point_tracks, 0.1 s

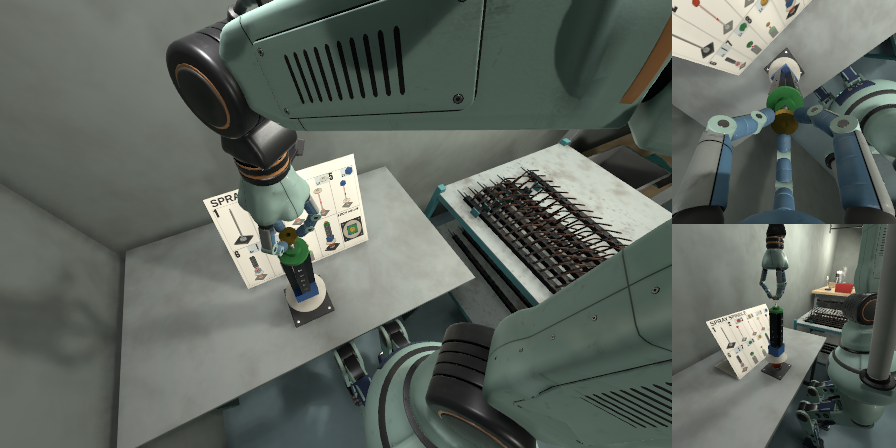R -83 17 411, 0 55 83, 70 59 -39, 27, tips 0 -21 146, 19 10 146, -19 10 146. Base. Camera 728, 0 -56 -83
0: (270.8, 184.7, 0.311)
1: (278.0, 224.7, 0.420)
2: (295.0, 241.3, 0.402)
3: (0.000, -0.021, 0.146)
4: (0.019, 0.010, 0.146)
5: (-0.019, 0.010, 0.146)
base: (0.000, 0.000, 0.000)

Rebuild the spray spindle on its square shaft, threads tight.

0: (271.0, 186.3, 0.312)
1: (280.7, 228.4, 0.418)
2: (292.3, 239.7, 0.406)
3: (0.000, -0.013, 0.142)
4: (0.010, 0.004, 0.142)
5: (-0.008, 0.004, 0.141)
